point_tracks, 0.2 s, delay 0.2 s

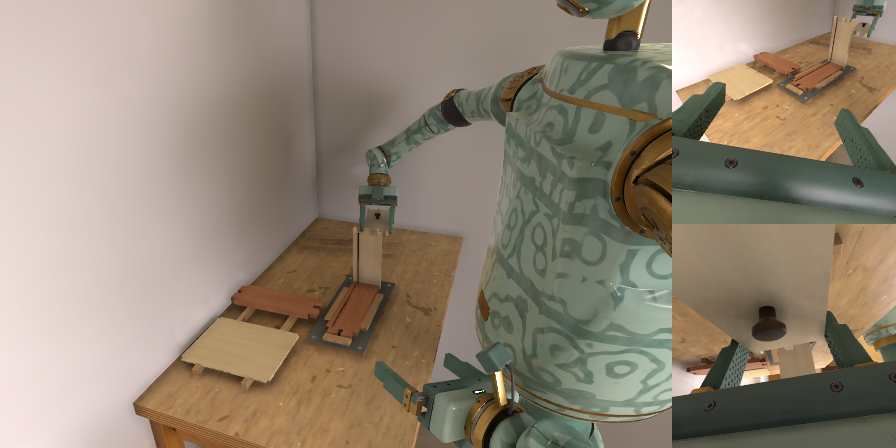R 116 13 1258, -8 98 -18, 99 5 -15, 70. L 114 197 604, -45 -19 87, 88 6 47, 110. Base. Camera 1477, -2 -91 -42
0: (377.8, 187.1, 1.279)
1: (359.7, 226.8, 1.264)
2: (391.1, 228.4, 1.251)
10: (483.1, 416.8, 0.499)
11: (453.5, 361.9, 0.634)
12: (378.5, 371.3, 0.573)
base: (0.000, 0.000, 0.000)

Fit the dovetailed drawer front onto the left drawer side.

0: (371.6, 184.4, 1.264)
1: (355.1, 225.1, 1.257)
2: (383.0, 226.5, 1.243)
10: (483.1, 417.1, 0.499)
11: (453.5, 362.1, 0.634)
12: (378.4, 371.5, 0.573)
